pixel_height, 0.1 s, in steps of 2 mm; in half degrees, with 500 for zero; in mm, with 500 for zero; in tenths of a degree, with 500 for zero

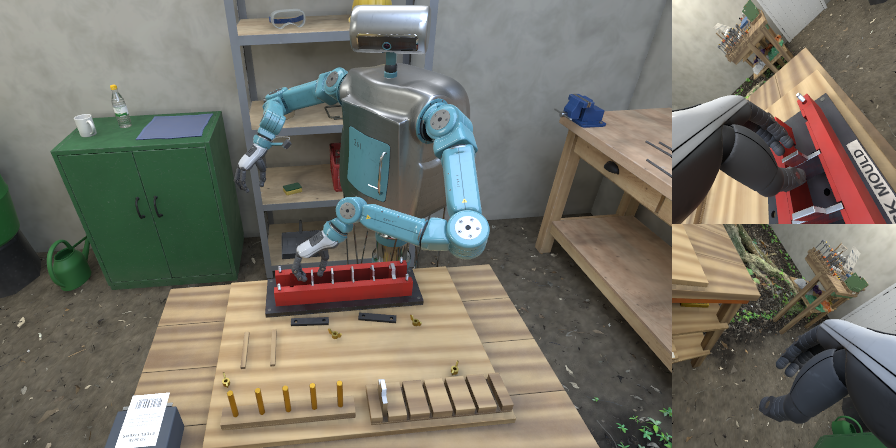R -296 691 1266, 0 100 0, -82 0 -57, 40, tips 15 19 124, 21 74 126, 4 74 125. L -88 761 892, -4 100 -1, 96 4 26, 29, tips 15 -25 124, 21 -69 125, 4 -69 125. Base. Camera 1716, -2 56 83, 100 3 0

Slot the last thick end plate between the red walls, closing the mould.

R253185513500500500501t500500500i500499500m500500500 L316277483500501500501t500500500i500499500m500499500
